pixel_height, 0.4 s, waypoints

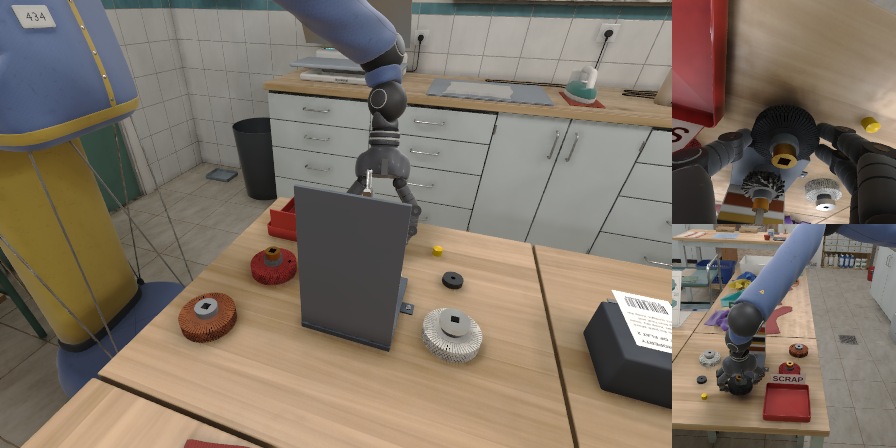R 94 409 603, -4 93 -37, 100 1 -7, 81, tips 0 -52 176, 15 51 178, -15 53 178. Camera 460, 1 54 84, 100 -1 0

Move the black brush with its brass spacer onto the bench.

R376240028500500499485t500504500i500497500m500497500
